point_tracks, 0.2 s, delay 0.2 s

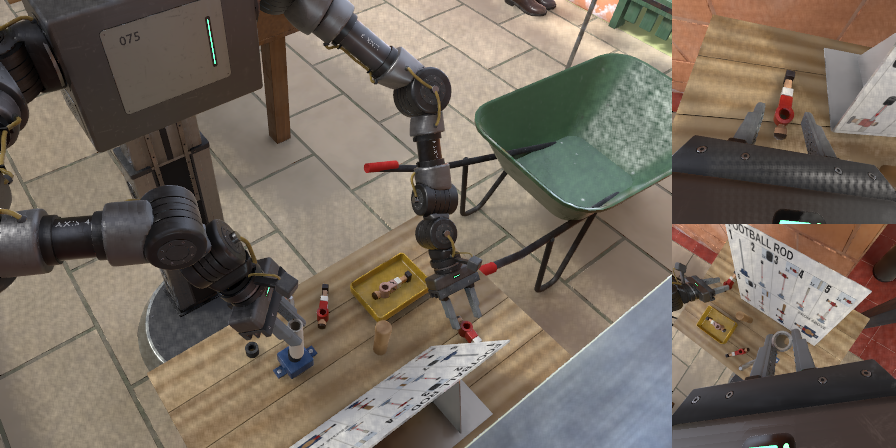R -65 168 888, 51 61 61, -16 76 -63, 22. L 297 215 1287, 35 93 12, -87 37 -33, 52. Base. Camera 1169, 2 -64 -77
0: (248.1, 288.0, 0.815)
1: (296.4, 317.7, 0.901)
2: (291.0, 341.2, 0.874)
10: (447.8, 268.7, 1.272)
11: (452.3, 323.7, 1.275)
12: (477.2, 310.3, 1.299)
base: (0.000, 0.000, 0.000)

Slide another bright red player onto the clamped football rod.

0: (248.0, 288.2, 0.815)
1: (295.0, 323.9, 0.894)
2: (292.4, 335.1, 0.881)
10: (447.6, 277.9, 1.286)
11: (452.2, 332.2, 1.289)
12: (476.8, 318.7, 1.313)
